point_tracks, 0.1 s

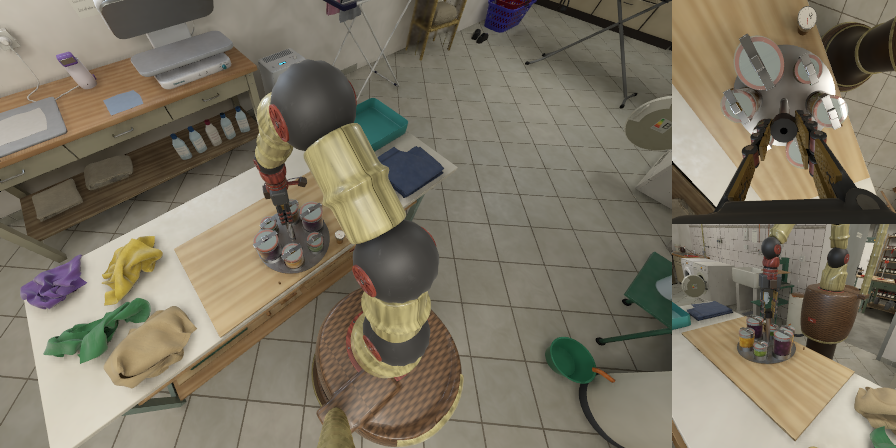R -184 -34 961, 0 52 85, 25 83 -50, 36. Camera 1007, 0 -52 -85
0: (279.0, 193.7, 0.858)
1: (283.8, 207.7, 0.975)
2: (286.1, 220.1, 0.947)

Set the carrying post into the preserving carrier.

0: (279.1, 194.6, 0.862)
1: (284.1, 209.5, 0.976)
2: (286.0, 219.9, 0.953)
